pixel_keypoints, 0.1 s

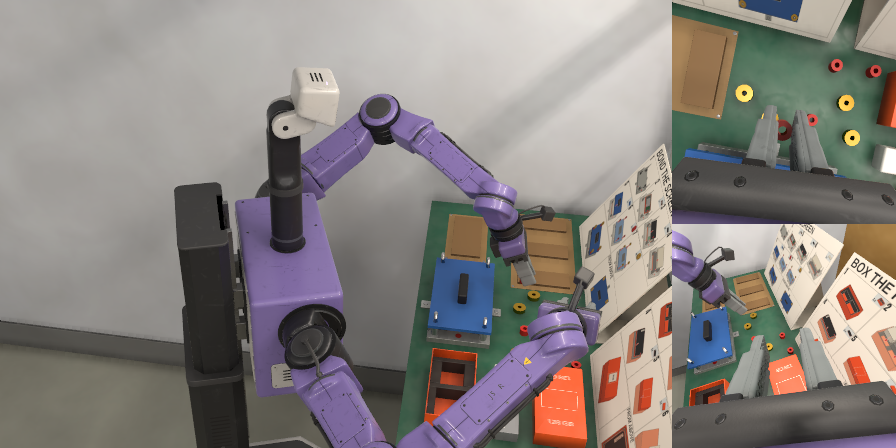R 416 147 1517, 39 -13 91, 91 17 -37, 34. L 413 111 1894, 43 76 49, -13 58 -80, 18. Base. Camera 1325, 0 -81 -59

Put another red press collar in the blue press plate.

R735640540725628539756637540 L645500514664564520662555513 B500500500
